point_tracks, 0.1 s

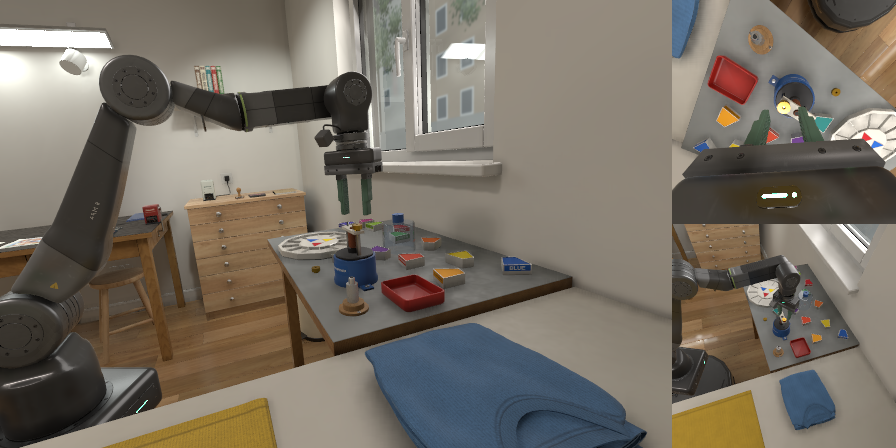R 41 -32 673, 8 98 21, -85 -4 53, 40. Camera 280, -8 -97 -21
0: (350.7, 149.0, 0.648)
1: (367.8, 207.9, 0.657)
2: (342.3, 207.5, 0.689)

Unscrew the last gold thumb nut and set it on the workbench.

0: (351.0, 152.0, 0.649)
1: (368.1, 210.8, 0.658)
2: (342.6, 210.2, 0.690)
